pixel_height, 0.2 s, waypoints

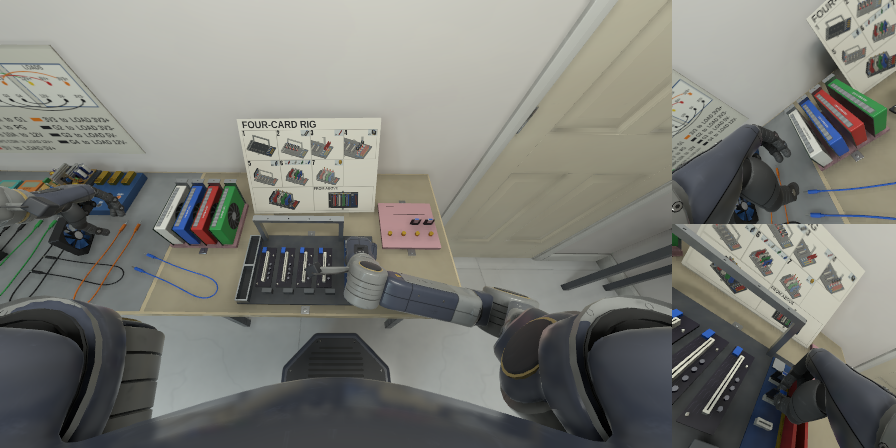R 46 592 255, -1 100 7, 9 -7 99, 0, tips 15 39 124, 16 55 126, 6 45 63, -10 43 56, -21 41 54. L -530 439 289, 0 100 0, 0 0 -100, 37, tips 15 -21 124, 24 -73 125, 7 -73 125, -10 -40 66, -22 -39 60. Base. Head 0 57. Camera 647, 0 84 54, 100 0 0

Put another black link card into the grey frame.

R351261046500500500501t501513495i502486495m500500500r500500500l501500500 L109220208500500500501t500500500i500500500m500500500r500500500l500500500 B500500500 E499500
